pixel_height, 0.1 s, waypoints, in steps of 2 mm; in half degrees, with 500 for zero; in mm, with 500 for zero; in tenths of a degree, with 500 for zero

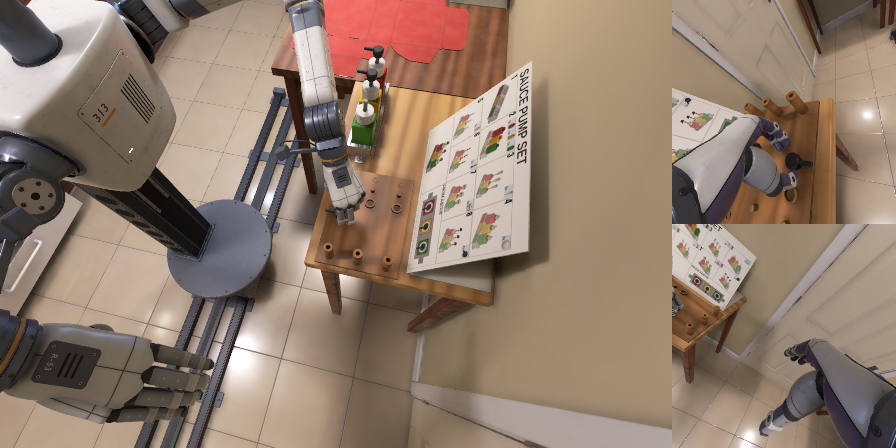R -229 432 14, 0 100 0, 97 0 -23, 96, tips 15 -12 123, 21 106 124, 4 106 125, -13 107 122, -28 104 102. L -15 733 356, 0 100 0, -37 0 93, 37, tips 15 -21 124, 24 -73 126, 6 -73 125, -10 -40 66, -22 -39 59. Base. Camera 1626, -3 92 40, 100 3 0

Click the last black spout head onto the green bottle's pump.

R158357597t500500500 L339210443500500500501t500500500i501499500m500500500r500500500l501499499 B500500500
